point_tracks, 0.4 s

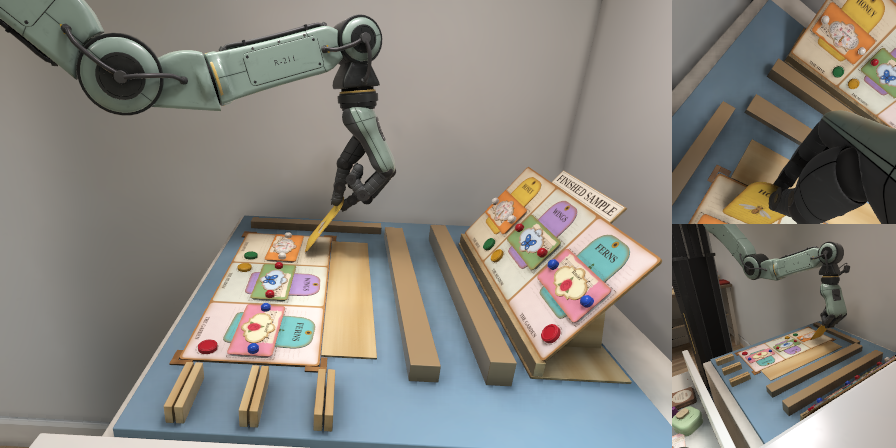R 12 -43 804, -53 78 32, 83 56 2, 0, tips 20 48 149, 22 64 151, 8 52 82, -13 49 73. Camera 378, 4 -93 -37
0: (379.8, 142.3, 0.765)
1: (337.0, 195.7, 0.803)
2: (346.3, 202.0, 0.804)
3: (0.020, 0.048, 0.149)
4: (0.022, 0.064, 0.151)
5: (0.008, 0.052, 0.082)
6: (-0.013, 0.049, 0.073)

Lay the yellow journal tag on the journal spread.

0: (378.4, 147.4, 0.768)
1: (335.7, 200.4, 0.806)
2: (345.0, 206.6, 0.807)
3: (0.021, 0.054, 0.147)
4: (0.022, 0.059, 0.149)
5: (0.008, 0.052, 0.083)
